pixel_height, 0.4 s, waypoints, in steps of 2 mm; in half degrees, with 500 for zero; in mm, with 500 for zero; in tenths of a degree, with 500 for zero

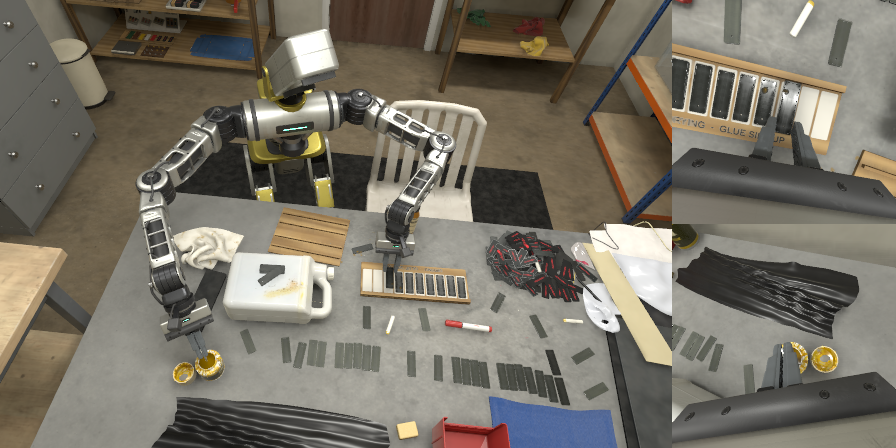R -285 1011 337, 29 79 -54, -88 0 -47, 1. L 218 1096 636, -2 95 -30, -100 0 6, 23. Base. Camera 1848, 4 81 59, 100 -4 0

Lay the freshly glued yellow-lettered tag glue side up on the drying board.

R203355403500500500499 L389269368500500500490 B500500500
